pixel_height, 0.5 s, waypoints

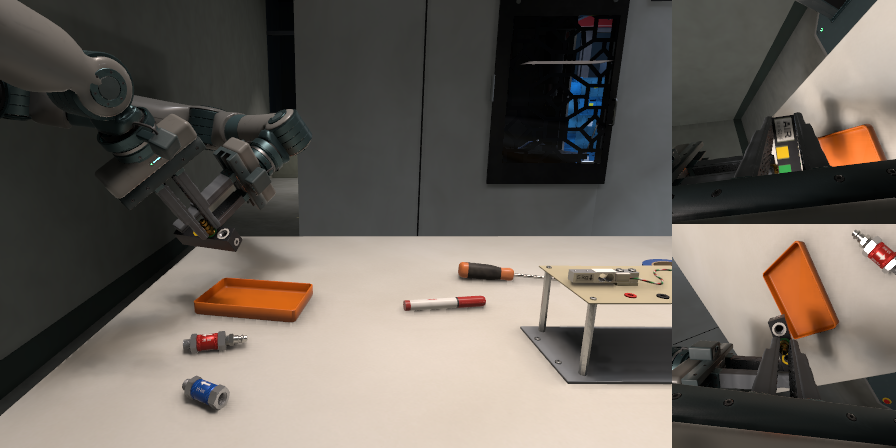R -204 157 658, 27 76 59, -67 59 -45, 13. L -246 179 705, -61 61 -51, 27 76 59, 30. Camera 301, 0 23 97, 100 0 0

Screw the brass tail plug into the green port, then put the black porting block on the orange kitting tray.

R205224144522563548487 L188230122500500500471
